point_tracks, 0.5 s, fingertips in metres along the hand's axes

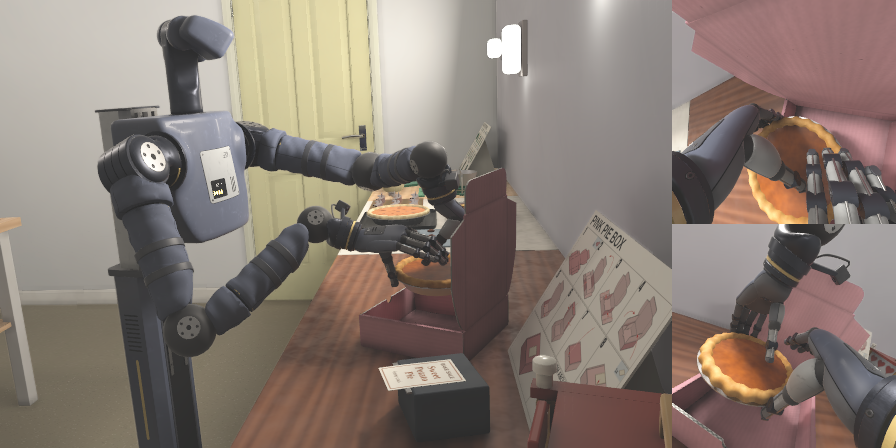R 164 87 1243, 63 74 22, 74 -49 -47, 96, tips 15 -15 122, 21 106 124, 4 106 125, -12 107 122, -28 105 102. L 238 84 1276, -24 96 15, -95 -20 -23, 96, tips 15 11 123, 21 -106 124, 4 -104 125, -12 -104 122, -28 -103 103. Base. Camera 1298, -7 -98 -21
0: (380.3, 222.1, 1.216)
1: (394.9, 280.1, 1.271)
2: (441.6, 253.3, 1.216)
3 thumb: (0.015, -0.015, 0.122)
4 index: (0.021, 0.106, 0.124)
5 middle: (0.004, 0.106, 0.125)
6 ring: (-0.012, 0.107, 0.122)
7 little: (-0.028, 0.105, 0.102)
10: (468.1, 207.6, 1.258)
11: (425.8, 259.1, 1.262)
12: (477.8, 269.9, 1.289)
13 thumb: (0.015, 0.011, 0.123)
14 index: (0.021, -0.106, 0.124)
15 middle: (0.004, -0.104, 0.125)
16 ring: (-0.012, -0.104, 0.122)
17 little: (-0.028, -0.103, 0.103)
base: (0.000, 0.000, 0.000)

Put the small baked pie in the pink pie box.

0: (376.2, 228.4, 1.188)
1: (394.8, 287.0, 1.238)
2: (438.7, 261.7, 1.176)
3 thumb: (0.025, 0.009, 0.128)
6 ring: (-0.012, 0.106, 0.122)
7 little: (-0.028, 0.105, 0.103)
10: (465.6, 216.5, 1.210)
11: (422.2, 268.9, 1.224)
12: (473.2, 280.9, 1.238)
13 thumb: (0.015, 0.011, 0.124)
14 index: (0.020, -0.086, 0.129)
15 middle: (0.005, -0.104, 0.125)
16 ring: (-0.012, -0.104, 0.123)
